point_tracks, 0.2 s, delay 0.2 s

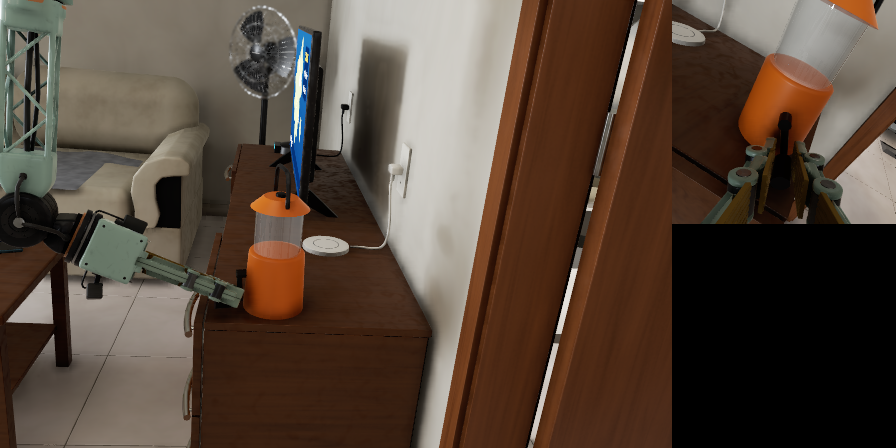R -192 120 1035, 84 39 37, 38 4 -92, 21. Camera 505, 10 -94 -32
0: (159.7, 266.6, 0.991)
1: (222.6, 290.1, 1.054)
2: (227.6, 293.6, 1.016)

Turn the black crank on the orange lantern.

0: (160.6, 269.0, 0.980)
1: (220.8, 281.2, 1.063)
2: (225.0, 294.4, 1.036)
